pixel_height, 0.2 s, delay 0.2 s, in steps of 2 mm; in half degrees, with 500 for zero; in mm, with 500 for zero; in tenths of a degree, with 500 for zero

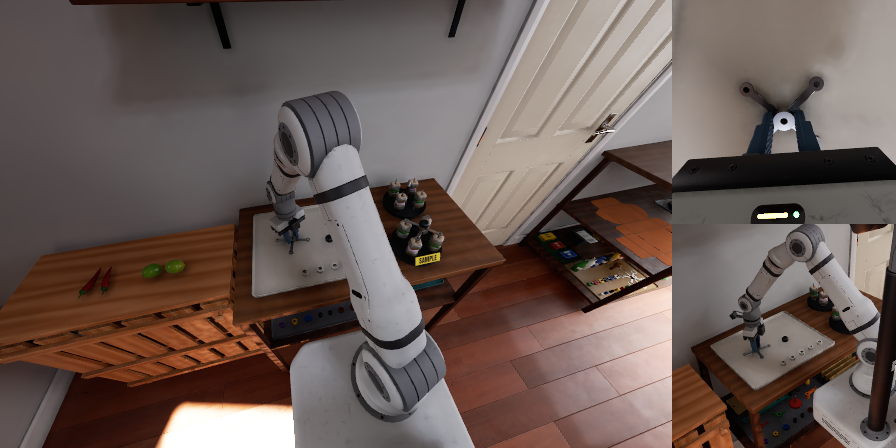R -162 646 514, 0 100 0, 69 0 73, 25. Base. Camera 1527, 0 74 67, 100 0 0

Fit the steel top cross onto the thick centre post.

R295229457500503500475 B500500500
